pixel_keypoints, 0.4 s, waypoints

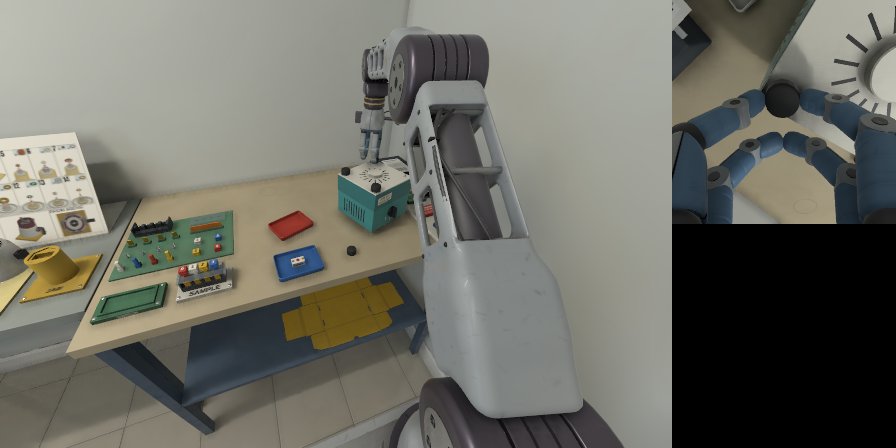R 110 -222 807, 0 78 62, -29 60 -75, 25, tips 19 -21 147, 18 20 146, -18 6 143, -18 -8 143. Base. Head -19 39. Camera 503, 0 -78 -63

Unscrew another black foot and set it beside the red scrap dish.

R539340513541394503528398521t500496500i500505500m500505500r500495500 B500500500
